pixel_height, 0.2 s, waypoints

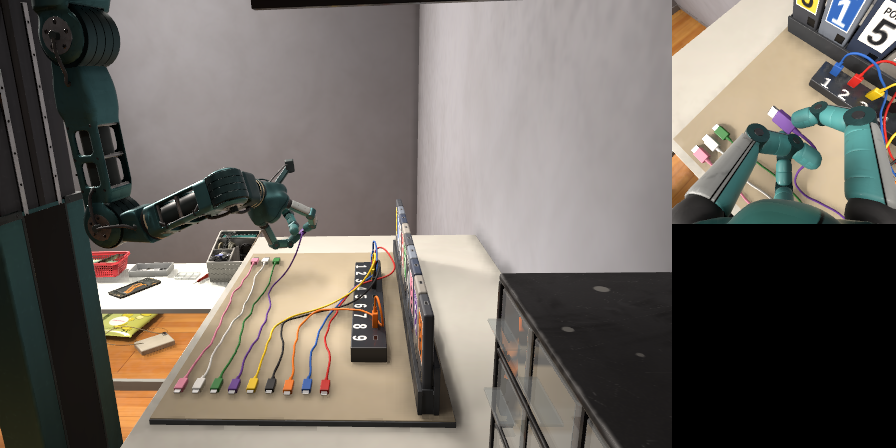R -80 322 1079, 59 69 43, 23 37 -90, 27, tips 0 30 107, 16 9 136, -15 9 136. Base. Camera 436, -1 27 96, 100 3 0

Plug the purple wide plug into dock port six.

R307228128498500471485t500499501i477487480m523487479 B500500500
